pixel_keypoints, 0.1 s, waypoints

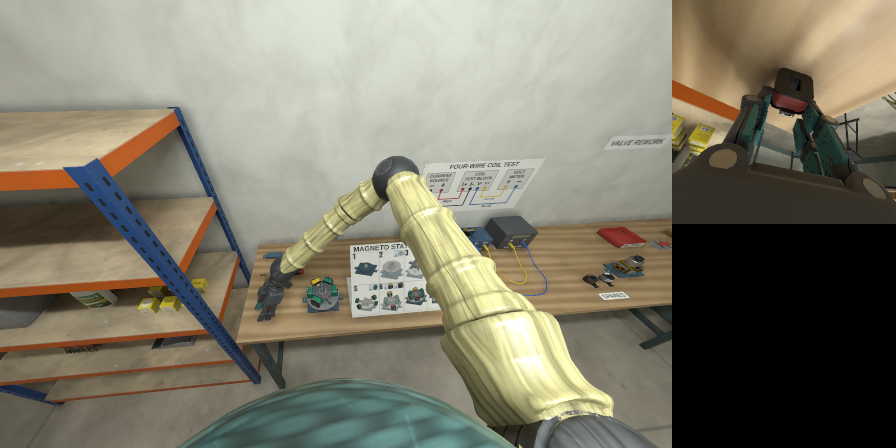R -284 343 878, -43 80 43, 43 59 -68, 39. Base. Camera 880, 0 -75 -66

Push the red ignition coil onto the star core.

R436584452426610451429625460 B500500500
